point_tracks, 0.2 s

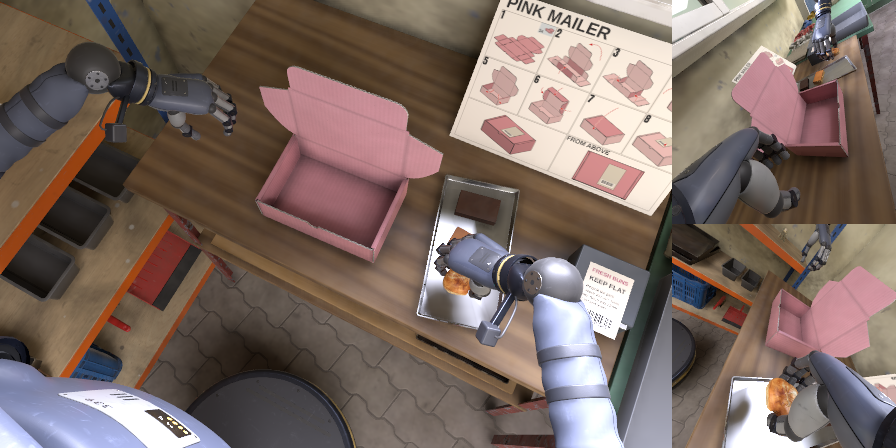R 211 96 896, 6 37 93, -71 -64 30, 46, tips 15 16 125, 21 77 126, 4 78 125, -13 73 122, -28 74 109. L -223 -166 935, 14 36 92, -98 21 6, 41, tips 15 -19 124, 21 -75 125, 4 -76 126, -12 -75 121, -27 -78 110. Base. Camera 981, -6 -37 -93
0: (471.1, 257.5, 0.785)
1: (474.0, 292.4, 0.886)
2: (443.8, 266.4, 0.906)
3: (0.015, 0.016, 0.125)
4: (0.021, 0.077, 0.126)
5: (0.004, 0.078, 0.125)
6: (-0.013, 0.073, 0.122)
7: (-0.028, 0.074, 0.109)
10: (182.3, 90.1, 0.824)
11: (193.0, 133.7, 0.937)
12: (226.2, 126.2, 0.933)
13: (0.015, -0.019, 0.124)
14: (0.021, -0.075, 0.125)
15: (0.004, -0.076, 0.126)
16: (-0.012, -0.075, 0.121)
17: (-0.027, -0.078, 0.110)
base: (0.000, 0.000, 0.000)

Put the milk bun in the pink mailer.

0: (443.5, 237.6, 0.788)
1: (447.2, 275.7, 0.888)
2: (422.2, 248.2, 0.909)
3: (0.015, 0.018, 0.125)
4: (0.021, 0.076, 0.126)
5: (0.004, 0.077, 0.125)
6: (-0.013, 0.072, 0.122)
7: (-0.028, 0.073, 0.109)
10: (182.5, 90.0, 0.825)
11: (193.1, 133.5, 0.937)
12: (226.4, 126.0, 0.934)
13: (0.015, -0.020, 0.124)
14: (0.021, -0.075, 0.126)
15: (0.004, -0.075, 0.126)
16: (-0.012, -0.074, 0.121)
